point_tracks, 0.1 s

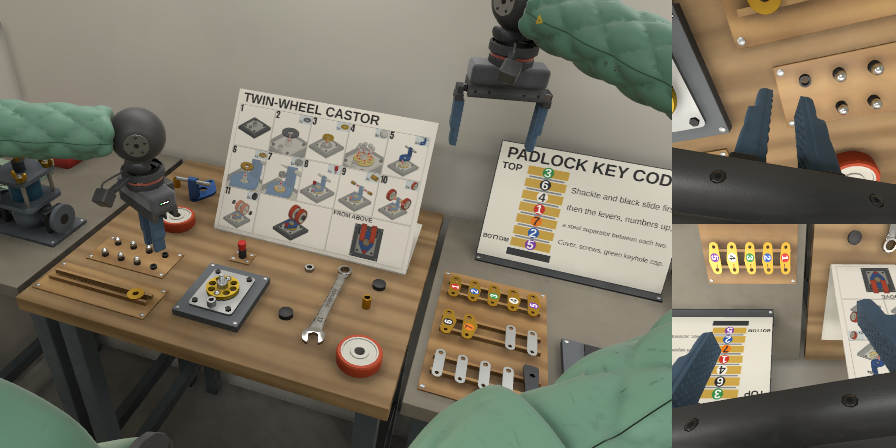R 246 -134 844, -6 83 55, -100 -9 3, 110. L -330 31 970, -5 83 55, -73 -41 55, 20. Base. Camera 665, 6 -83 -56
0: (508.9, 62.7, 0.778)
1: (532.2, 141.9, 0.842)
2: (449.6, 134.9, 0.846)
10: (144.2, 182.2, 0.904)
11: (147.7, 235.3, 0.981)
12: (159.6, 244.6, 0.959)
base: (0.000, 0.000, 0.000)

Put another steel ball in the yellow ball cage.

0: (509.5, 62.0, 0.777)
1: (532.8, 141.3, 0.841)
2: (450.1, 134.2, 0.845)
10: (127.4, 182.8, 0.934)
11: (133.5, 233.7, 1.013)
12: (141.6, 243.9, 0.988)
